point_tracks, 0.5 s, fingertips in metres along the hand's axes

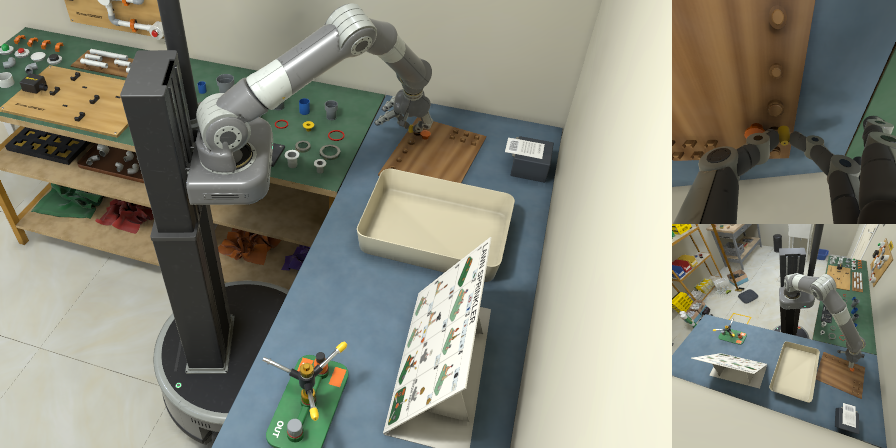R 250 -325 2227, 7 43 90, -90 -36 25, 11, tips 0 -18 175, 30 108 170, 0 17 177, -30 108 169. Base. Camera 1413, 0 -70 -71
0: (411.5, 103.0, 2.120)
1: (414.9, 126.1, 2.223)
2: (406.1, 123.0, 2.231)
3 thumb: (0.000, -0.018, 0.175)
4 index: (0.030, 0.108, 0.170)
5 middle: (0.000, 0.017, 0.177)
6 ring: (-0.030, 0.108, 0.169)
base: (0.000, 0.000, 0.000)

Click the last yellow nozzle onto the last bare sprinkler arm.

0: (412.4, 101.3, 2.113)
1: (414.1, 124.0, 2.218)
2: (408.5, 122.1, 2.223)
3 thumb: (0.000, -0.010, 0.172)
4 index: (0.030, 0.102, 0.174)
5 middle: (0.000, 0.003, 0.172)
6 ring: (-0.030, 0.098, 0.175)
base: (0.000, 0.000, -0.001)
